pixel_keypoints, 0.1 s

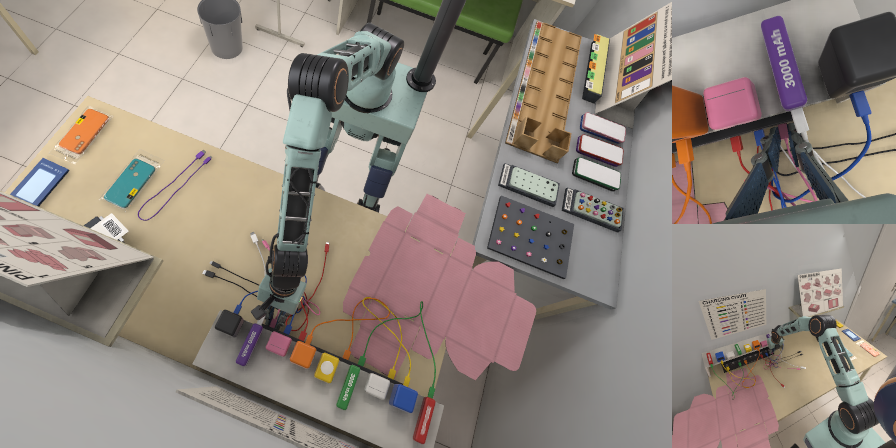R -161 251 1000, -23 63 74, -92 -39 4, 15. Base. Camera 1105, 10 -37 -92

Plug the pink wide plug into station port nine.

R444609501446648499429637500 B500500500
